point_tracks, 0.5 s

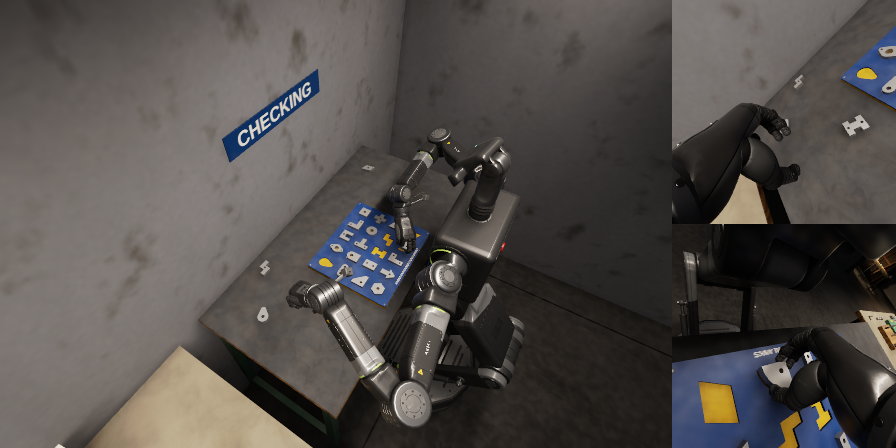R 285 86 1443, 3 65 76, 21 74 -64, 31, tips 15 22 124, 25 69 126, 6 68 125, -10 43 56, -22 42 51. L -86 244 1089, 3 65 76, 73 51 -46, 44, tips 15 -17 124, 24 -76 125, 7 -76 125, -10 -40 66, -21 -39 59. Base. Camera 2050, -3 -65 -76
0: (409.4, 225.0, 1.352)
1: (403.3, 239.4, 1.459)
2: (407.6, 249.1, 1.427)
3: (0.015, 0.022, 0.124)
4: (0.025, 0.069, 0.126)
5: (0.006, 0.068, 0.125)
6: (-0.010, 0.043, 0.056)
7: (-0.022, 0.042, 0.051)
10: (303.1, 282.5, 0.998)
11: (314.3, 309.5, 1.074)
12: (299.8, 296.8, 1.103)
13: (0.015, -0.017, 0.124)
14: (0.024, -0.076, 0.125)
15: (0.007, -0.076, 0.125)
16: (-0.010, -0.040, 0.066)
17: (-0.021, -0.039, 0.059)
base: (0.000, 0.000, 0.000)

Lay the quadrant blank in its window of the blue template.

0: (408.8, 226.4, 1.358)
1: (403.3, 242.0, 1.461)
2: (406.5, 248.9, 1.438)
3: (0.016, 0.042, 0.119)
4: (0.023, 0.057, 0.123)
5: (0.006, 0.059, 0.122)
7: (-0.021, 0.041, 0.051)
10: (303.0, 282.7, 0.998)
11: (314.2, 309.6, 1.074)
12: (299.8, 297.0, 1.103)
